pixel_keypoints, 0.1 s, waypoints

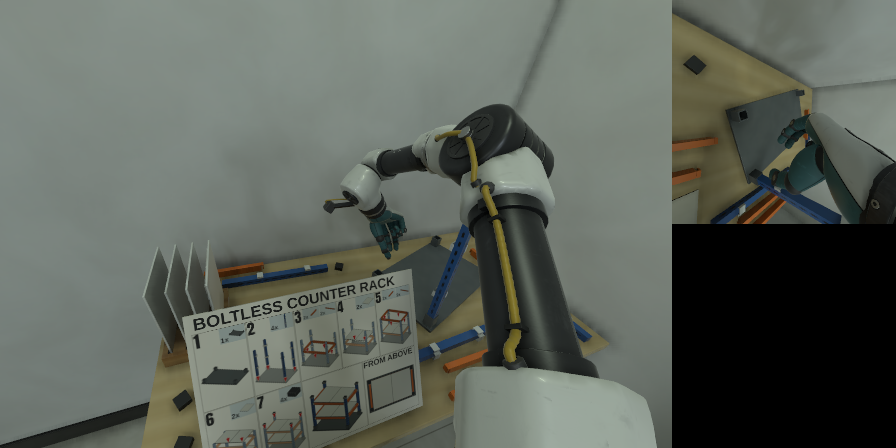R 147 70 731, 33 93 16, 41 -29 86, 40, tips 15 19 124, 24 75 125, 7 75 125, -10 40 66, -21 39 60. Base. Head -42 28. Camera 632, 8 -84 -54

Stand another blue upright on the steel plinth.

R540475502550545497556531506t500500500i500500500m500500500l500500499 B487456569
